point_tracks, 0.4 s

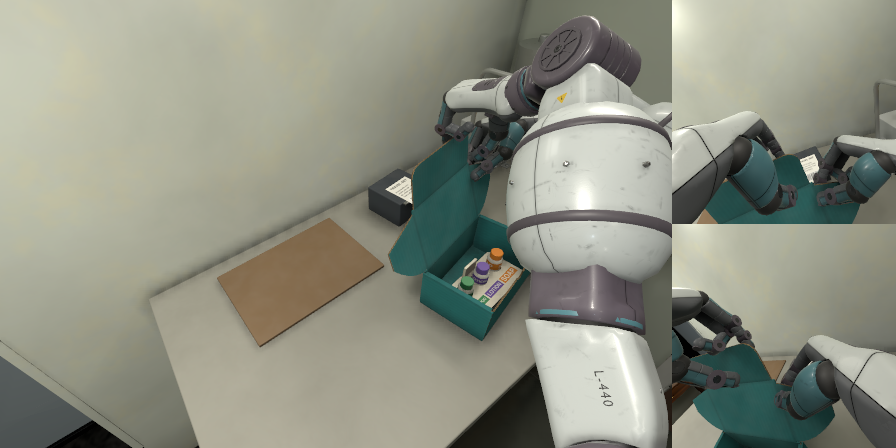R 286 -107 732, -52 85 -3, -69 -41 59, 0, tips 25 51 152, 26 69 155, 9 55 79. L 235 -148 656, 7 52 85, 73 56 -40, 27, tips 21 -25 153, 22 -91 154, 9 -54 92. Base. Camera 1471, -8 -74 -67
0: (503.1, 122.2, 0.736)
1: (477.9, 172.7, 0.726)
2: (469.0, 169.5, 0.738)
3: (0.025, 0.051, 0.152)
4: (0.026, 0.069, 0.155)
5: (0.009, 0.055, 0.079)
10: (479.9, 88.5, 0.554)
11: (473.1, 148.9, 0.647)
12: (451.1, 137.1, 0.666)
13: (0.021, -0.025, 0.153)
14: (0.022, -0.091, 0.154)
15: (0.009, -0.054, 0.092)
base: (0.000, 0.000, 0.000)

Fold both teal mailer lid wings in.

0: (502.7, 124.8, 0.740)
1: (477.8, 175.1, 0.731)
2: (468.9, 172.0, 0.743)
3: (0.017, 0.062, 0.148)
4: (0.028, 0.052, 0.148)
5: (0.009, 0.055, 0.078)
10: (510.9, 92.9, 0.527)
11: (497.9, 154.7, 0.621)
12: (474.6, 141.9, 0.639)
